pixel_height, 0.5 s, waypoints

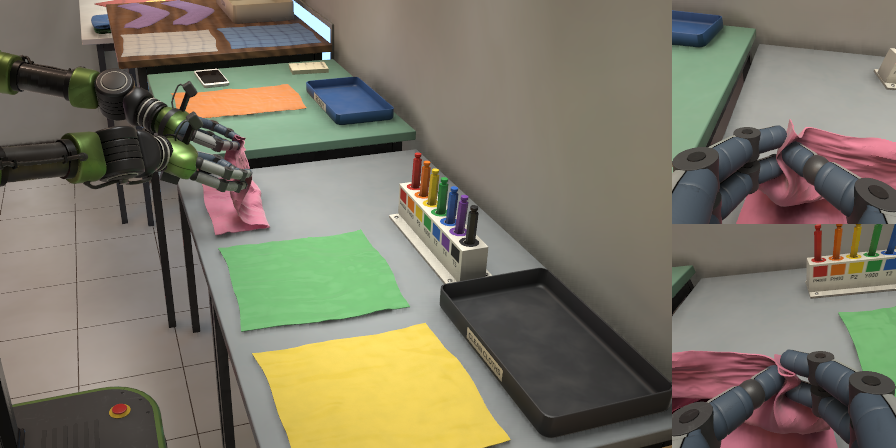R -168 543 1238, 87 42 27, 30 0 -96, 0, tips 0 -7 143, 12 6 145, -12 7 145. L -201 543 1395, 86 43 26, 29 0 -96, 0, tips 0 7 143, 12 -7 145, -12 -5 145. Base. Camera 634, 0 46 89, 100 0 0

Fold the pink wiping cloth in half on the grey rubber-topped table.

R233183079501501496500t500508496i500496498m500495498 L224150078502500495500t500491496i500506498m500505498 B500499500
